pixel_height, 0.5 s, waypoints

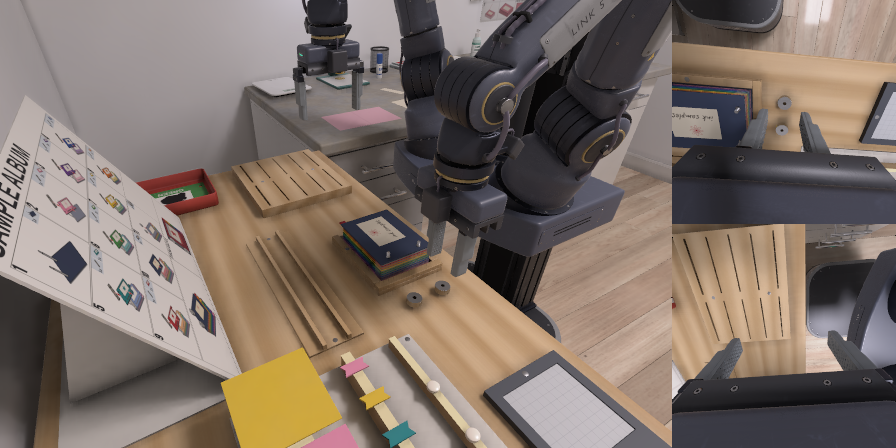R -17 245 783, 0 100 0, 88 0 48, 110. L 147 345 425, 0 100 0, 47 0 -89, 40. Base. Camera 413, -1 56 83, 100 2 0

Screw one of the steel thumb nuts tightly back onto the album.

R330107167500500500500 L441283015500500500496 B500500500
